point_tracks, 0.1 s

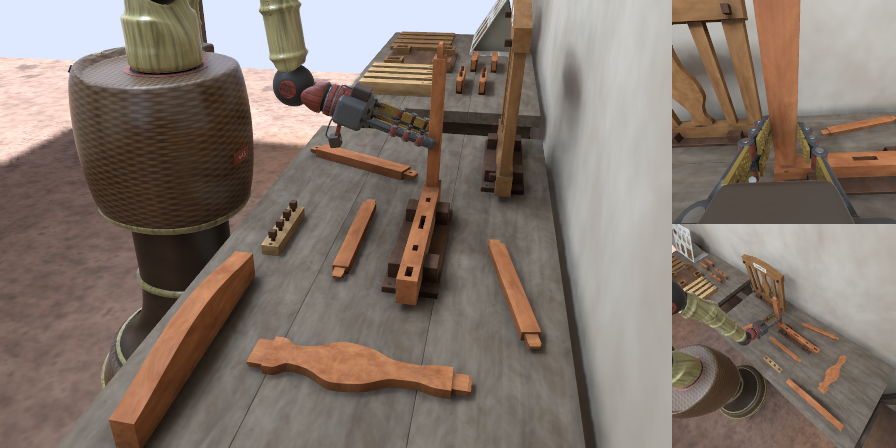R 173 -169 1151, 93 37 -6, -24 47 -85, 39. Base. Camera 553, -2 -88 -47
0: (367.1, 113.1, 1.158)
1: (426.5, 130.5, 1.176)
2: (422.9, 140.9, 1.126)
base: (0.000, 0.000, 0.000)

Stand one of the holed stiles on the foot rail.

0: (366.8, 115.5, 1.161)
1: (424.9, 136.1, 1.163)
2: (423.6, 139.9, 1.144)
